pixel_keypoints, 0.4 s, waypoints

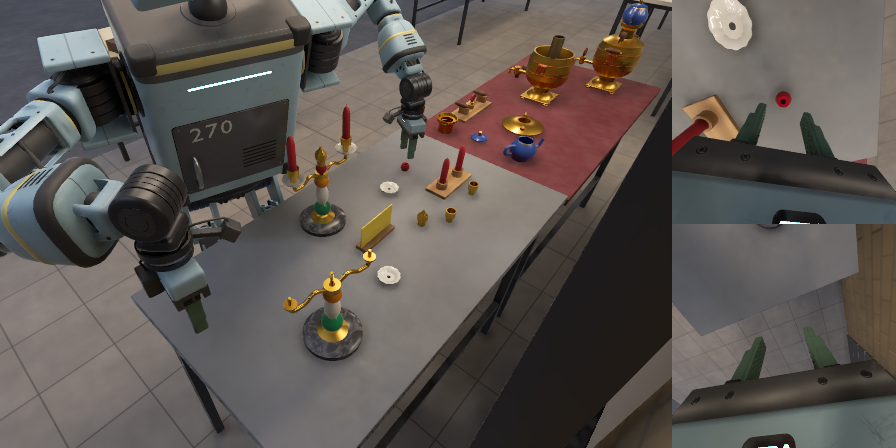R -219 130 631, 0 74 67, 62 53 -58, 54. L 226 -236 1328, 0 73 68, -24 -66 71, 49. Base. Camera 1565, 0 -73 -68

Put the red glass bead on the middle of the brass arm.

R334544500345603500365651500 L572364533564404530572421531 B500500500
